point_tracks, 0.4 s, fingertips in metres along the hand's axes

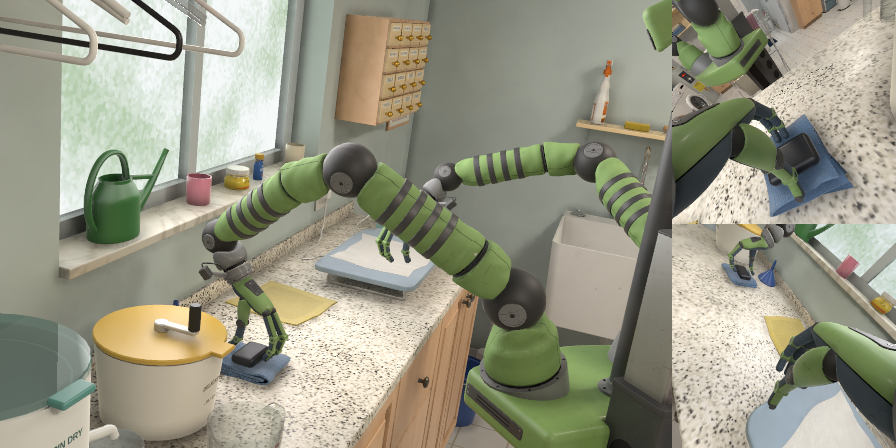R 170 88 2070, -15 95 27, -94 -5 -35, 36, tips 15 15 147, 23 67 143, 6 67 144. L -187 269 1679, -13 95 29, -91 -23 35, 75, tips 15 4 144, 23 -85 144, 6 -85 144. Camera 792, 11 -95 -28
0: (406.1, 213.1, 2.037)
1: (407.9, 256.2, 2.080)
2: (388.8, 255.5, 2.060)
3 thumb: (0.015, 0.015, 0.147)
4 index: (0.023, 0.067, 0.143)
5 middle: (0.006, 0.067, 0.144)
10: (254.4, 296.0, 1.644)
11: (230.1, 340.6, 1.696)
12: (267.9, 353.1, 1.663)
13 thumb: (0.015, 0.004, 0.144)
14 index: (0.023, -0.085, 0.144)
15 middle: (0.006, -0.085, 0.144)

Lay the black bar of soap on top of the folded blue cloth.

0: (406.1, 213.1, 2.037)
1: (407.9, 256.1, 2.080)
2: (388.8, 255.5, 2.060)
5 middle: (0.006, 0.066, 0.144)
10: (259.1, 263.1, 1.624)
11: (234.4, 309.3, 1.675)
12: (272.8, 321.3, 1.642)
14 index: (0.023, -0.086, 0.144)
15 middle: (0.006, -0.086, 0.144)
